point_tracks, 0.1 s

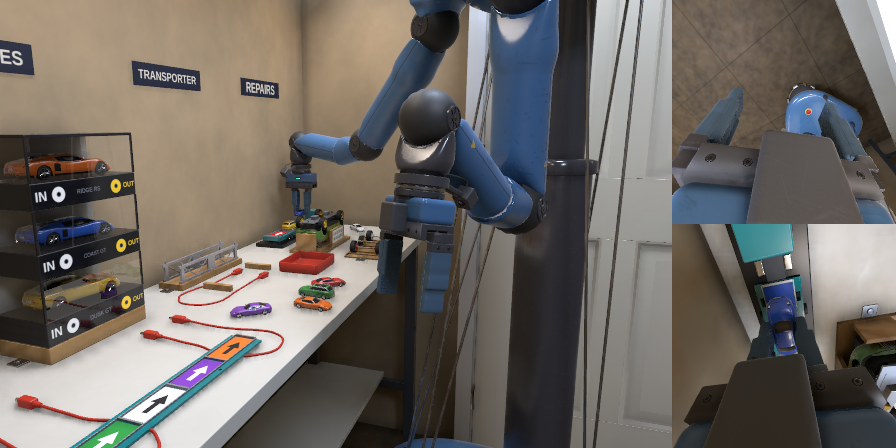R -115 -49 1742, 1 98 19, 93 6 -35, 29. L 93 89 664, -11 99 6, -41 -10 91, 94. Base. Camera 356, -1 -98 -19
0: (300.3, 172.9, 1.719)
1: (294.5, 208.1, 1.751)
2: (307.6, 208.8, 1.733)
10: (418.1, 199.3, 0.657)
11: (385.0, 283.2, 0.716)
12: (432.8, 302.7, 0.613)
base: (0.000, 0.000, 0.000)

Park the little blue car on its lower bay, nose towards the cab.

0: (300.1, 173.7, 1.720)
1: (295.1, 208.9, 1.750)
2: (306.6, 209.5, 1.735)
10: (418.1, 199.4, 0.657)
11: (385.0, 283.2, 0.716)
12: (432.8, 302.7, 0.612)
